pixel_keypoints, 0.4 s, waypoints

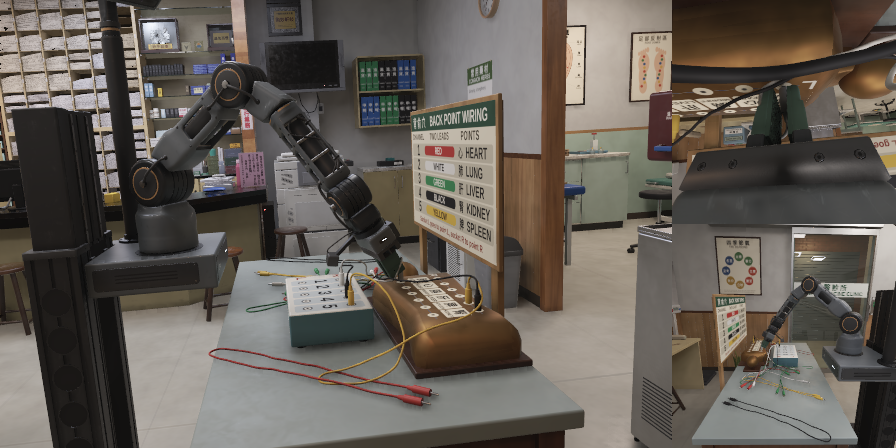R 123 95 1112, 51 81 30, -34 -14 93, 10. Base. Camera 390, -6 -98 -16

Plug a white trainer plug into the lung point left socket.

R529509503558577507554573498 B500500500
